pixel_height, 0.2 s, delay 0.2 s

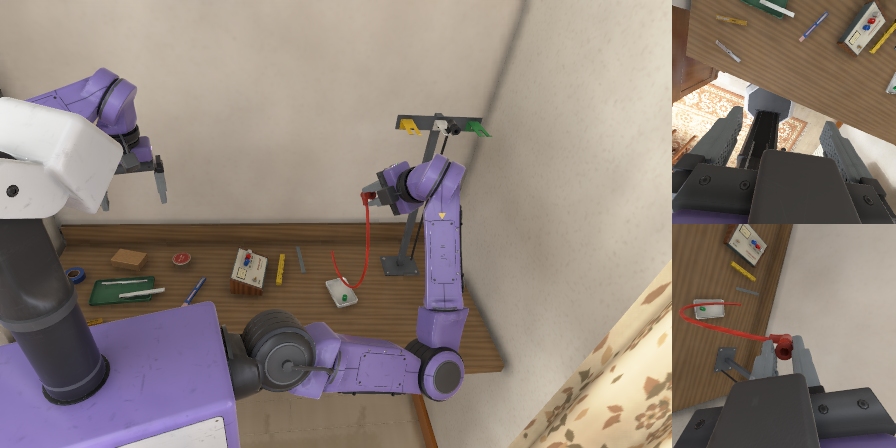R 132 520 758, -44 64 63, -48 -76 44, 21. L -350 520 677, 0 100 0, 93 0 36, 94. Base. Camera 986, 6 63 78, 100 -10 0

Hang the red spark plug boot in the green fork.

R412177498506546521499 L134198466500500500500 B500500500
